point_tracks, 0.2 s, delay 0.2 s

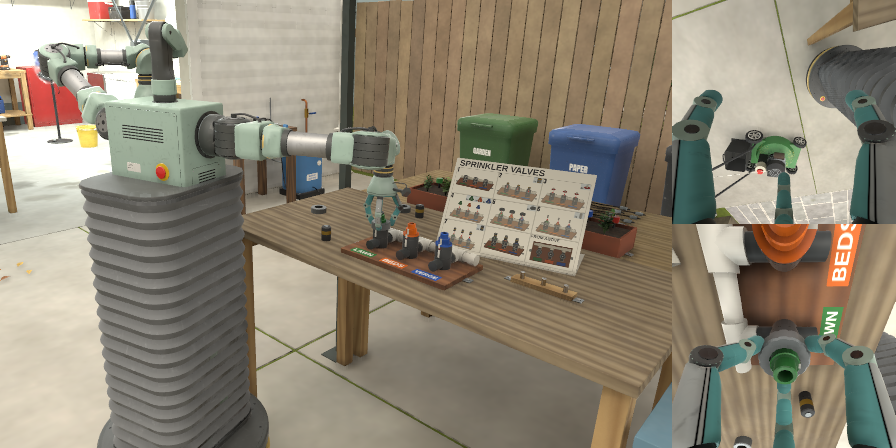R 139 -5 1727, -2 95 32, -96 7 -26, 51, tips 0 -33 146, 29 17 146, -29 17 146. L -663 -348 2008, -2 95 32, 88 17 -44, 142, tips 0 82 147, 71 -41 147, -71 -41 147. Base. Camera 644, 2 -95 -32
0: (381.7, 183.6, 1.688)
1: (390.8, 220.5, 1.736)
2: (369.1, 222.2, 1.717)
3: (0.000, -0.033, 0.146)
4: (0.029, 0.017, 0.146)
5: (-0.029, 0.017, 0.146)
10: (146.9, 91.5, 1.970)
11: (166.8, 127.8, 1.972)
12: (133.5, 123.8, 2.044)
13: (0.000, 0.082, 0.147)
14: (0.071, -0.041, 0.147)
15: (-0.071, -0.041, 0.147)
base: (0.000, 0.000, 0.000)

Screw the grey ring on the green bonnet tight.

0: (381.7, 183.7, 1.687)
1: (390.7, 222.5, 1.718)
2: (369.1, 220.3, 1.734)
3: (0.000, -0.034, 0.146)
4: (0.030, 0.018, 0.147)
10: (146.8, 91.4, 1.969)
11: (166.8, 127.8, 1.972)
12: (133.5, 123.7, 2.043)
